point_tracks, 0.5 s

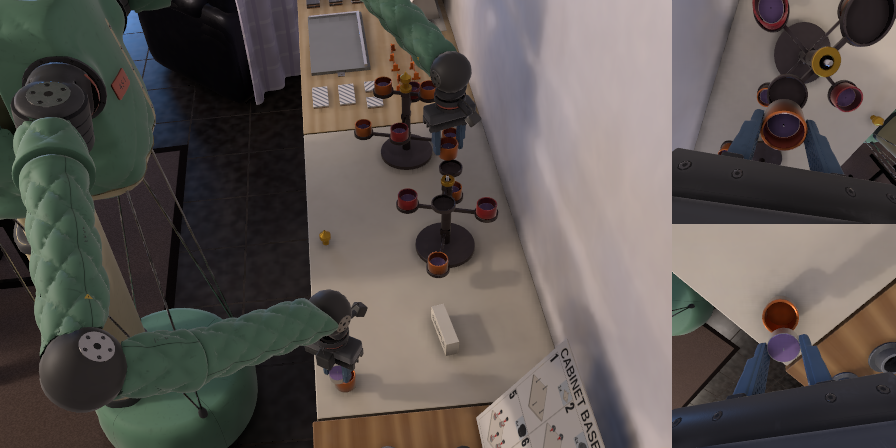R 3 312 1536, 8 69 72, 88 29 -38, 36. L 265 -184 1722, 8 69 72, -95 28 -16, 47. Base. Camera 1397, -8 -69 -72
0: (331.5, 338.3, 1.450)
1: (324.8, 366.2, 1.547)
2: (348.0, 376.1, 1.525)
10: (448.6, 104.0, 1.636)
11: (434.0, 148.7, 1.717)
12: (460.1, 141.3, 1.727)
base: (0.000, 0.000, 0.000)

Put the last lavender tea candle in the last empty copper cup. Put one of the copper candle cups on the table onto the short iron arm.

0: (338.2, 334.0, 1.472)
1: (338.4, 364.8, 1.562)
2: (346.8, 368.3, 1.554)
10: (448.8, 104.0, 1.636)
11: (436.2, 148.2, 1.718)
12: (458.4, 141.9, 1.727)
